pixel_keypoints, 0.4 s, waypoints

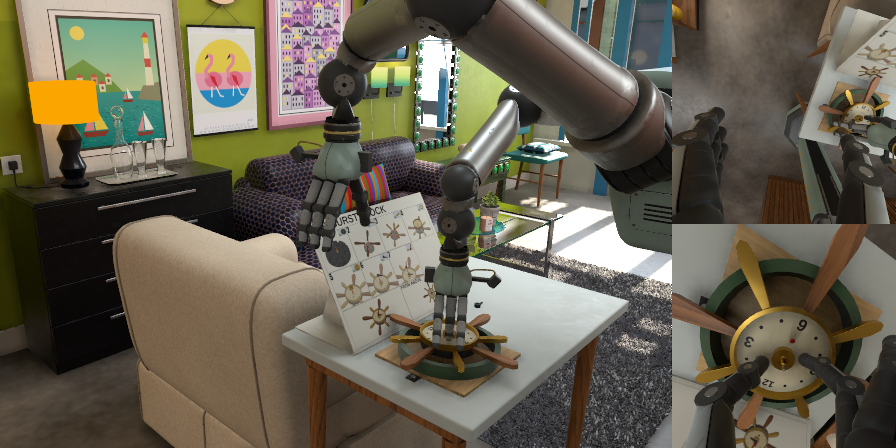R 241 220 1249, -1 96 26, -22 26 -94, 33, tips 0 -26 145, 23 103 129, 0 24 147, -23 102 130. L 9 7 977, -1 96 29, 56 -23 79, 126, tips 0 76 145, 23 -74 147, 0 -74 147, -23 -74 147. Base. Camera 640, 1 -96 -29

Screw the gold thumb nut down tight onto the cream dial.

R615574500610645498613660502t500501500i500500500m500498500r500500500 L505398500 B500500500
